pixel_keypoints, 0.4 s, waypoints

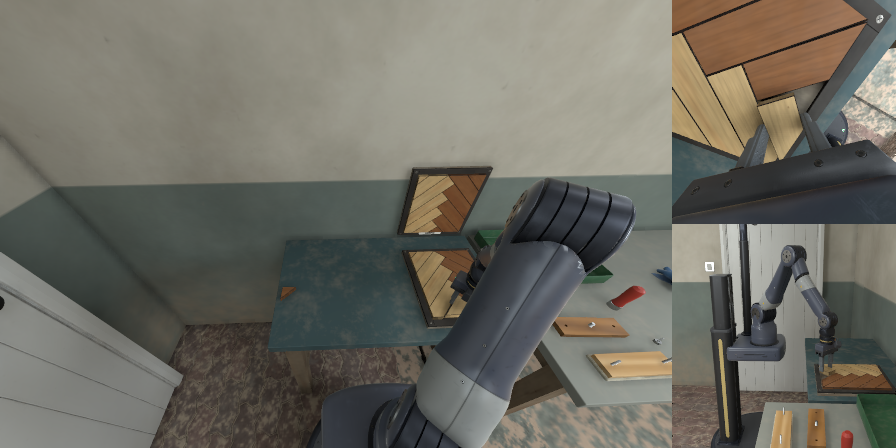R 410 265 728, 0 75 66, 73 45 -51, 48. Base. Camera 733, 0 -75 -66

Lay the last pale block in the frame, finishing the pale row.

R639592507615614504632630514 B500500500
